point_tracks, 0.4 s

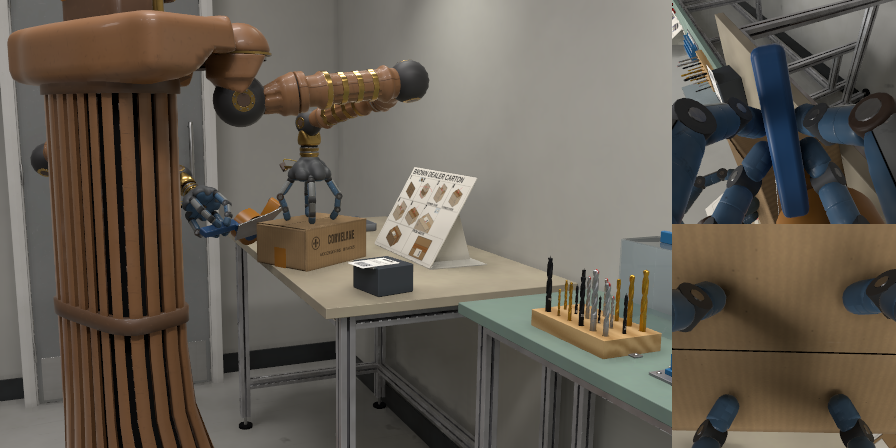R -80 -28 2212, 1 99 16, 99 -3 11, 120, tips 0 -69 179, 70 0 179, 0 70 179, -71 0 179. L -353 12 2188, 57 58 -58, -69 72 6, 25, tips 0 21 178, 22 -6 177, 0 -23 177, -22 5 177. Base. Camera 467, 0 -99 -16
0: (308.7, 175.1, 2.193)
1: (286.6, 214.3, 2.204)
2: (331.7, 213.2, 2.220)
3: (0.000, -0.069, 0.179)
4: (0.070, 0.000, 0.179)
5: (0.000, 0.070, 0.179)
6: (-0.071, 0.000, 0.179)
10: (201.5, 204.5, 2.257)
11: (214.4, 232.1, 2.189)
12: (224.3, 221.6, 2.186)
13: (0.000, 0.021, 0.178)
14: (0.022, -0.006, 0.177)
15: (0.000, -0.023, 0.177)
16: (-0.022, 0.005, 0.177)
base: (0.000, 0.000, 0.000)

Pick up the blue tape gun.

0: (312.4, 176.3, 2.204)
1: (290.2, 215.3, 2.215)
2: (335.2, 214.3, 2.230)
4: (0.071, -0.002, 0.180)
5: (0.000, 0.070, 0.178)
6: (-0.069, -0.001, 0.179)
10: (201.1, 204.2, 2.257)
11: (216.0, 230.1, 2.189)
12: (222.5, 223.0, 2.187)
13: (0.001, 0.002, 0.167)
14: (-0.002, 0.014, 0.162)
15: (-0.007, 0.001, 0.162)
16: (0.002, -0.015, 0.161)
base: (-0.014, 0.002, -0.002)
